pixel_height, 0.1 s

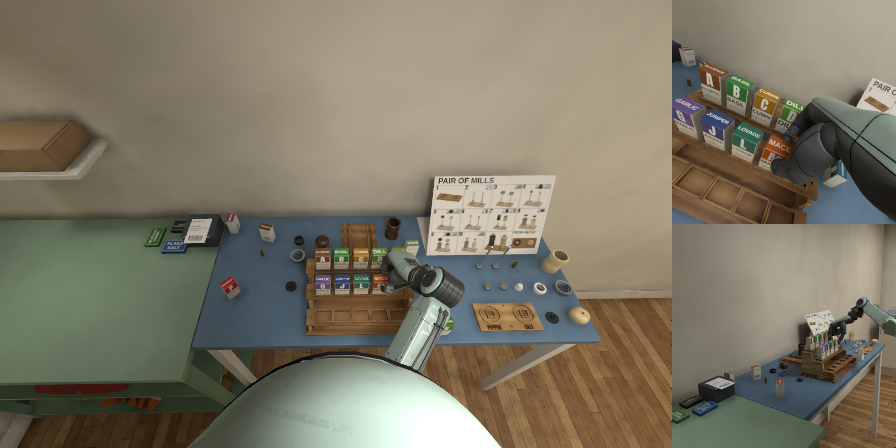R 142 779 430, -28 96 5, 0 -5 100, 15, tips 20 33 148, 20 80 150, 8 54 76, -13 52 67. Base. Head 5 50. Camera 940, 0 77 64, 100 0 0

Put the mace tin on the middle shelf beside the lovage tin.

R383279160500500500501t500499500i500501500r500500501
